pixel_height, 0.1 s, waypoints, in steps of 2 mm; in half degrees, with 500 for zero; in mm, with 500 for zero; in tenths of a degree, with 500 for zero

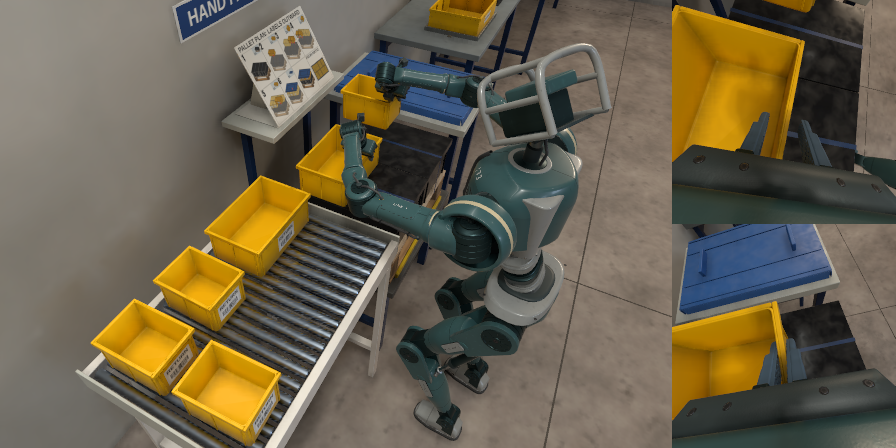R 235 894 1555, 32 75 58, 88 0 -48, 9. L 108 993 1328, 26 82 51, 89 1 -46, 41. Base. Camera 1923, 1 71 70, 100 -1 0

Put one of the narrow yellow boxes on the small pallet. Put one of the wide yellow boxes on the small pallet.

R390125457499498500492 L330160485504461499500 B500500500
